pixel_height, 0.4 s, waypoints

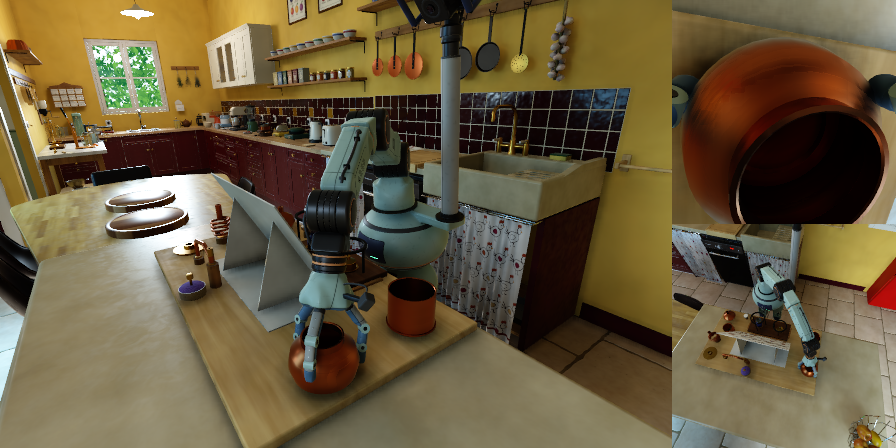R -38 424 501, -9 94 -32, -96 -17 -21, 113, tips 0 -65 147, 57 32 147, -55 32 147. Base. Camera 477, -1 34 94, 100 4 0

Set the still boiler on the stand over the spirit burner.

R322342081500500500485t500517500i477486500m523486499 B500500500
